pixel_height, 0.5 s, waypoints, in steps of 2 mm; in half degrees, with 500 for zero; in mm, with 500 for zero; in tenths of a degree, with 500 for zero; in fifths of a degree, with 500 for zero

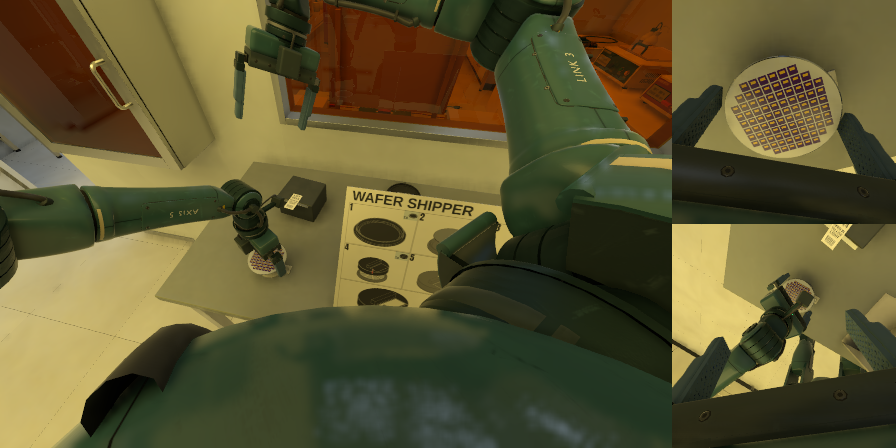R -119 206 432, -32 92 -21, 84 38 38, 110. L -178 513 311, 1 100 0, 72 -1 -69, 110. Base. Head -34 51. Camera 1408, 0 77 64, 100 0 0

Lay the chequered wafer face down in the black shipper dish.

R272116601500500501500 L266256448500500500486 B500500500
